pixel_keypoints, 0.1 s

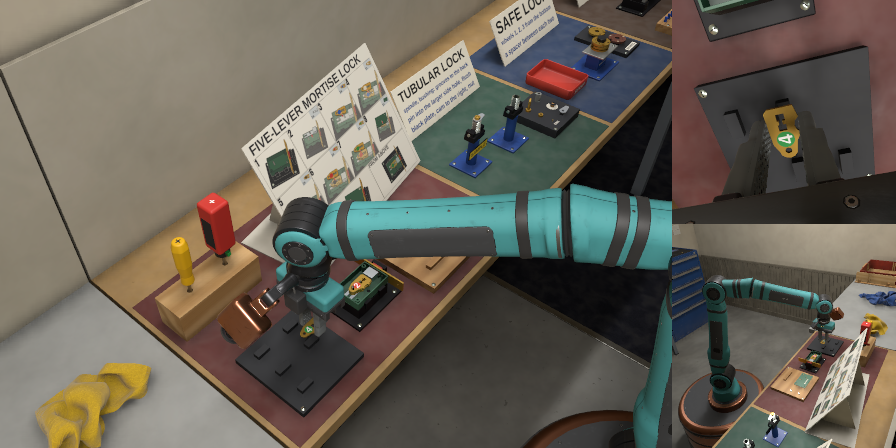R -40 171 1177, 2 71 71, 75 46 -48, 24. Base. Camera 1014, -3 -71 -70

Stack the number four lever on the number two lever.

R482554503477615501493632504 B500500500
